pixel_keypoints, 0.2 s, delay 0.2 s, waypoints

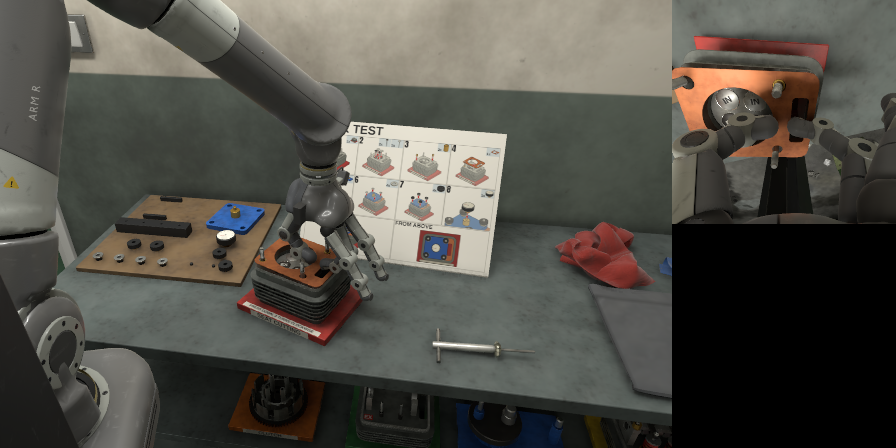R -31 74 870, -2 85 53, 86 28 -42, 9, tips 0 -18 157, 30 112 166, 0 14 160, -30 112 167. Base. Camera 622, 0 -86 -52

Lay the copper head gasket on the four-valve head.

R483474501478556499488562503t500503498i500501500m500497499r500500500 B500500500
